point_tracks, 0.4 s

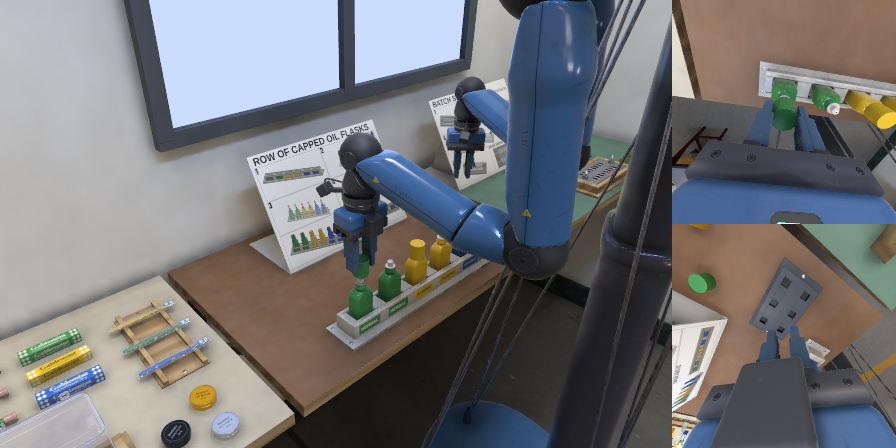R 348 -142 1380, 3 87 49, 99 3 -10, 19. L 48 73 975, 2 87 49, 77 -33 54, 32. Base. Camera 710, -2 -87 -49
0: (465.3, 129.8, 1.322)
1: (453.7, 171.6, 1.382)
2: (468.1, 171.8, 1.379)
10: (359.7, 206.1, 0.916)
11: (369.2, 255.9, 0.989)
12: (349.3, 265.6, 0.961)
base: (0.000, 0.000, 0.000)

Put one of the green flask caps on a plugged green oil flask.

0: (465.3, 129.8, 1.322)
1: (453.8, 171.6, 1.382)
2: (468.1, 171.8, 1.379)
10: (360.1, 218.1, 0.928)
11: (367.8, 267.2, 0.999)
12: (351.6, 275.4, 0.976)
